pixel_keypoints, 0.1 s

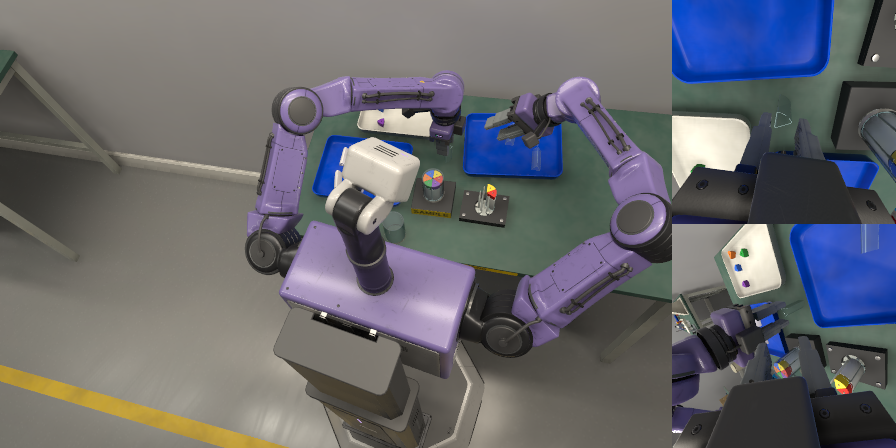R 370 -219 1263, -52 12 84, 77 50 40, 34. L 276 -200 1392, 17 43 89, -38 86 -34, 30. Base. Camera 1257, -17 -44 -88

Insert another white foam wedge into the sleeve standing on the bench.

R702334500 L590334499586387501597366497 B500500500
